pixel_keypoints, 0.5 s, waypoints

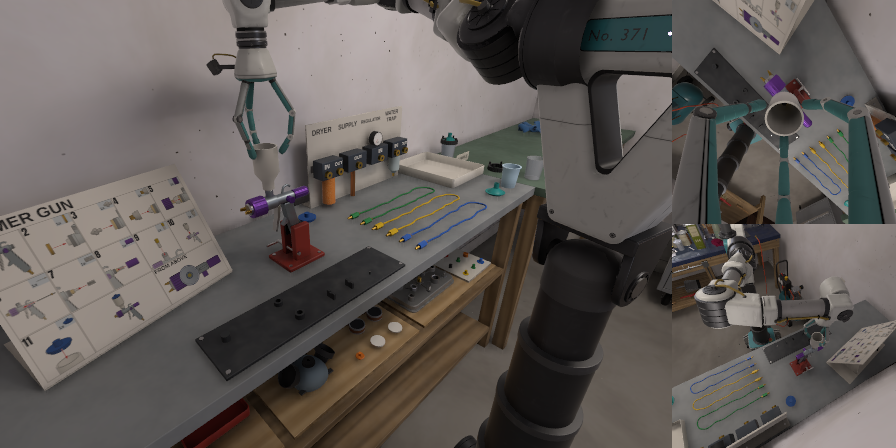R -160 -166 795, 2 89 46, 46 -42 78, 63, tips 0 -38 200, 33 19 200, -32 19 199. Base. Camera 530, -2 -89 -46

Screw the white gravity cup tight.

R421303499432395494424381505t500500500i500500500m500500500 B500500500
